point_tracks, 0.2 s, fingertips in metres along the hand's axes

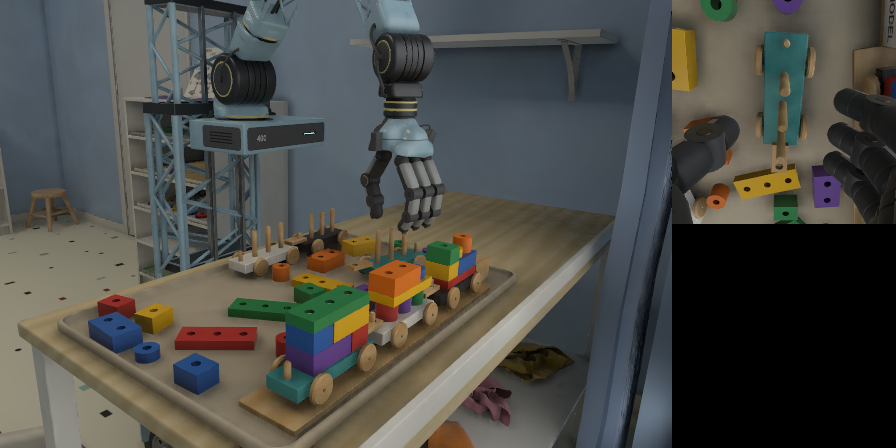R 112 -21 967, -1 97 26, 64 21 -74, 74, tips 0 -50 176, 30 48 178, 0 48 178, -30 48 178. Base. Camera 357, 2 -97 -26
0: (397.5, 147.5, 0.936)
1: (376.9, 207.2, 1.002)
2: (413.5, 216.8, 0.933)
3 thumb: (0.000, -0.050, 0.176)
4 index: (0.030, 0.048, 0.178)
5 middle: (0.000, 0.048, 0.178)
6 ring: (-0.030, 0.048, 0.178)
base: (0.000, 0.000, 0.000)

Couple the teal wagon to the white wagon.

0: (397.2, 149.1, 0.937)
1: (376.7, 208.6, 1.003)
2: (413.4, 218.3, 0.933)
3 thumb: (0.000, -0.050, 0.175)
